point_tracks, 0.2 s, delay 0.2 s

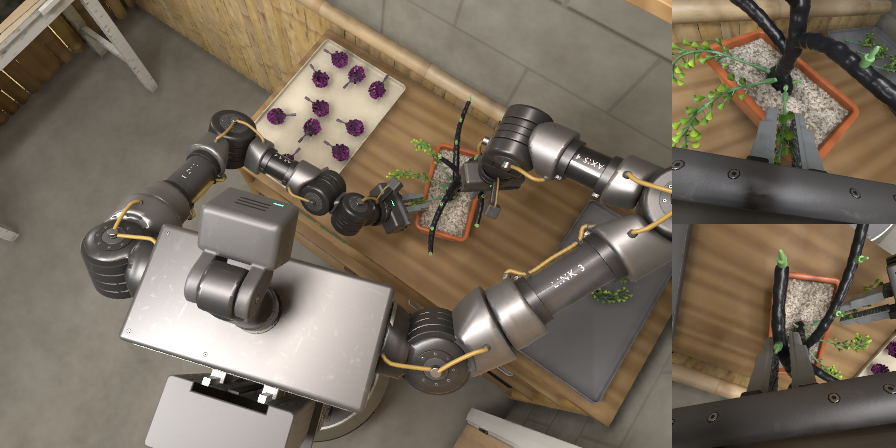R 304 -66 1022, 4 28 96, -100 5 3, 13. L 202 -52 1154, 81 -15 56, 35 89 -27, 16. Base. Camera 1983, -4 -28 -96
0: (493.6, 170.0, 0.907)
1: (485.7, 191.6, 1.022)
2: (470.1, 192.4, 1.022)
10: (381.4, 208.0, 1.087)
11: (422.4, 207.9, 1.149)
12: (416.4, 194.8, 1.159)
base: (0.000, 0.000, 0.000)

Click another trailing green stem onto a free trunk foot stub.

0: (492.9, 170.8, 0.911)
1: (482.2, 192.4, 1.026)
2: (472.8, 192.9, 1.026)
10: (381.3, 208.0, 1.087)
11: (421.8, 206.8, 1.150)
12: (416.9, 195.9, 1.158)
